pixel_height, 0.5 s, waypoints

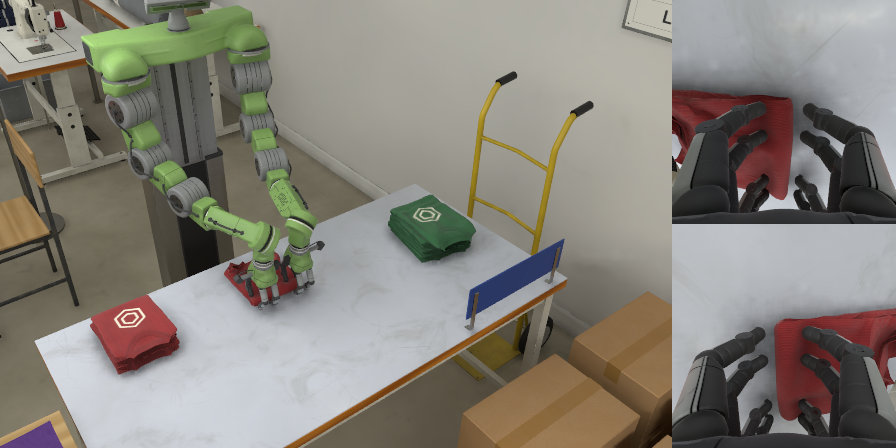R -231 1296 1493, -11 98 16, -56 -19 81, 40, tips 19 -28 147, 18 28 147, -18 28 147, -18 -28 146. L -130 1296 1562, -10 98 16, 56 19 -81, 41, tips 19 28 147, 18 -28 147, -18 -28 147, -18 28 147. Base. Camera 1322, 0 57 82, 100 1 0

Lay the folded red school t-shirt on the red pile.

R261298020500500500499t500500500i500500500m500500500r500500501 L295283020500500500499i500500500m500500500r500500500 B500500500
